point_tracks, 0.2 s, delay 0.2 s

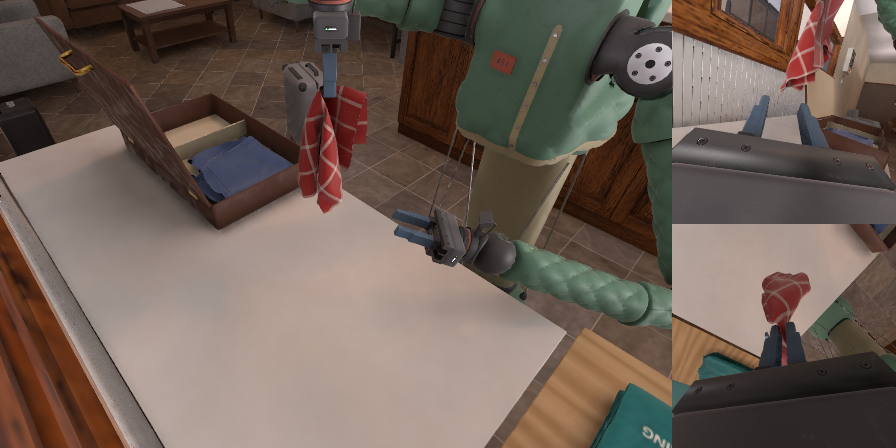R -11 -226 672, -2 75 67, -4 -67 74, 8. L 125 -2 783, -93 -29 -21, 3 -65 76, 40. Base. Camera 736, 1 -74 -67
0: (329.0, 6.4, 0.592)
1: (328.7, 89.9, 0.661)
2: (328.2, 82.8, 0.682)
10: (453.8, 239.9, 0.809)
11: (398.3, 212.3, 0.806)
12: (401.0, 232.4, 0.761)
base: (0.000, 0.000, 0.000)

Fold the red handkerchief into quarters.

0: (328.0, 2.1, 0.583)
1: (327.5, 86.8, 0.654)
2: (327.7, 80.2, 0.673)
10: (437.5, 238.3, 0.821)
11: (386.8, 205.7, 0.807)
12: (388.7, 225.9, 0.763)
